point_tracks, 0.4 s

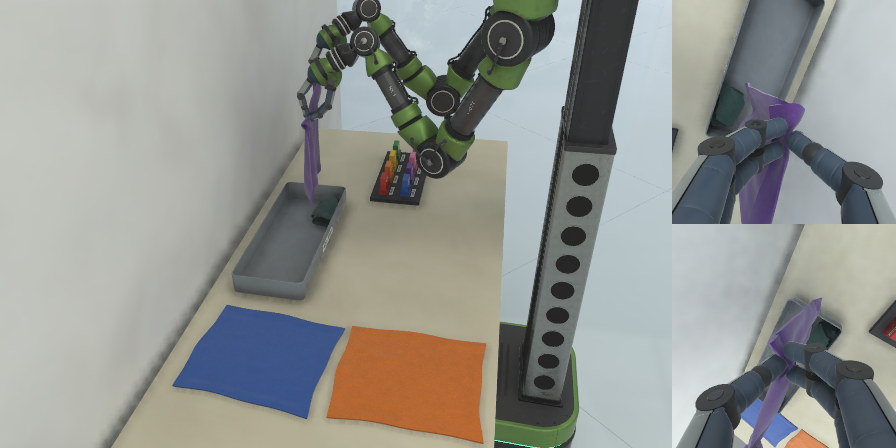R -48 -437 1879, -32 85 42, 90 13 42, 0, tips 0 -6 147, 12 8 147, -12 8 147. L -67 -299 1702, -34 81 48, -94 -24 -25, 0, tips 0 11 146, 12 -6 147, -12 -7 147. Base. Camera 1080, -4 -83 -55
0: (331.7, 36.5, 1.829)
1: (315.8, 75.1, 1.875)
2: (321.9, 76.7, 1.884)
3: (0.000, -0.006, 0.147)
4: (0.012, 0.008, 0.147)
5: (-0.012, 0.008, 0.147)
10: (324.9, 70.6, 1.644)
11: (306.5, 110.8, 1.699)
12: (313.6, 112.9, 1.705)
13: (0.000, 0.011, 0.146)
14: (0.012, -0.006, 0.147)
15: (-0.012, -0.007, 0.147)
base: (0.000, 0.000, 0.000)

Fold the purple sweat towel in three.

0: (332.1, 36.6, 1.825)
1: (316.1, 75.2, 1.872)
2: (322.3, 76.7, 1.880)
3: (0.000, 0.011, 0.138)
4: (0.012, -0.005, 0.142)
5: (-0.012, -0.004, 0.142)
10: (325.0, 71.6, 1.639)
11: (306.7, 111.8, 1.695)
12: (313.7, 113.9, 1.700)
13: (0.000, -0.005, 0.139)
14: (0.012, 0.006, 0.142)
15: (-0.012, 0.006, 0.142)
base: (-0.029, 0.081, -0.037)
